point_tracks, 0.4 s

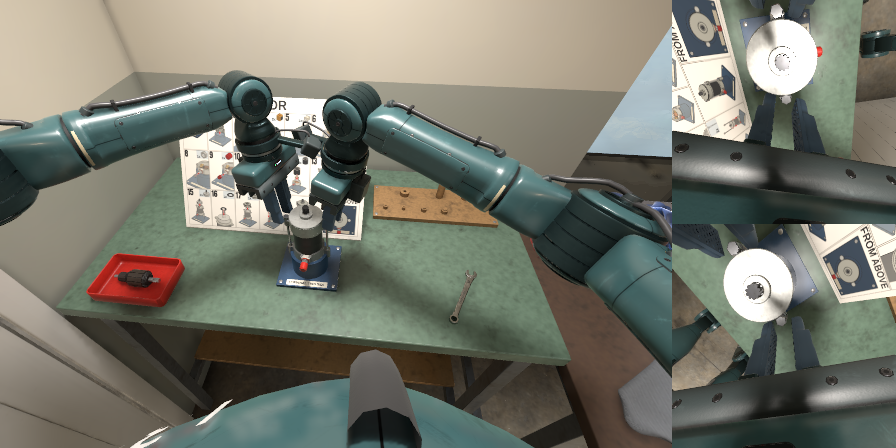R -7 -9 559, -14 64 75, 45 -64 63, 18. L -99 -22 572, 13 74 66, -45 64 -63, 20. Base. Head 6 46. Camera 1399, 0 -70 -72
0: (341.2, 165.3, 0.469)
1: (326.1, 224.7, 0.547)
2: (335.9, 211.2, 0.571)
10: (262.3, 152.6, 0.493)
11: (274.8, 217.7, 0.560)
12: (286.9, 204.4, 0.585)
base: (0.000, 0.000, 0.000)
head: (0.106, 0.799)

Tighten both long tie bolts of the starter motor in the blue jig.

0: (341.9, 157.1, 0.485)
1: (334.5, 221.5, 0.553)
2: (328.3, 208.7, 0.577)
10: (257.7, 161.1, 0.478)
11: (281.4, 220.8, 0.555)
12: (277.5, 208.2, 0.578)
head: (0.105, 0.796)
